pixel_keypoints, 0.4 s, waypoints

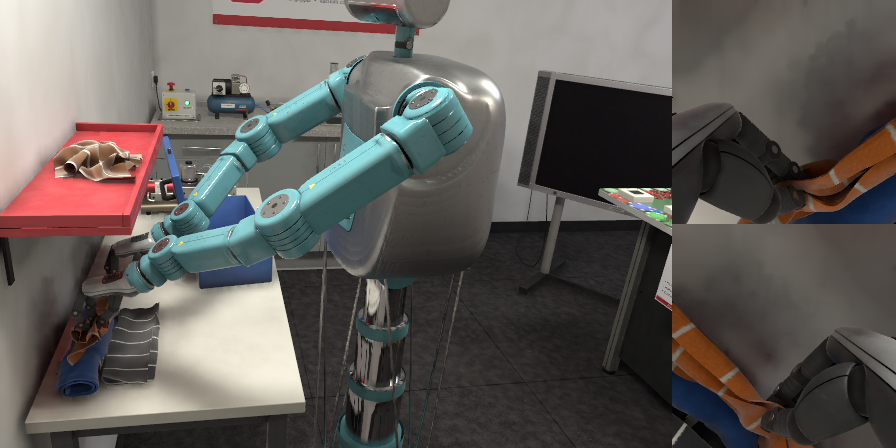R -501 135 1344, -39 88 29, -90 -30 -31, 0, tips 15 37 125, 19 51 126, 5 51 126. L -489 200 1166, -38 88 29, 91 29 30, 0, tips 13 -36 124, 24 -44 124, 5 -50 124. Base. Camera 768, 6 -93 -37

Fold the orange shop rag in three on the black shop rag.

R304531507300600510291598510t503523491i501485494m500493496 L281586510277664512267661512t504478492i495509496m500506497
